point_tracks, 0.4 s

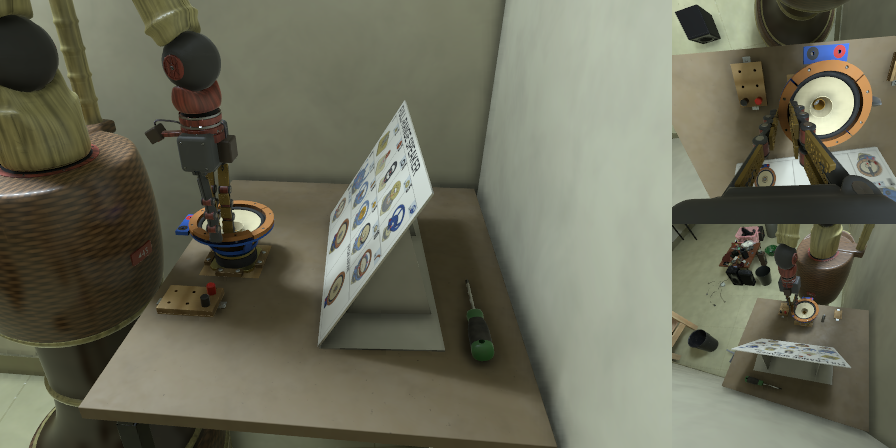R -203 5 856, 2 86 50, 14 -50 85, 18. Camera 539, -1 -87 -49
0: (206.9, 161.7, 0.796)
1: (213.3, 231.8, 0.840)
2: (220.7, 220.7, 0.872)

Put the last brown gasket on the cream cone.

0: (207.2, 165.6, 0.799)
1: (214.2, 234.3, 0.846)
2: (220.4, 224.8, 0.873)
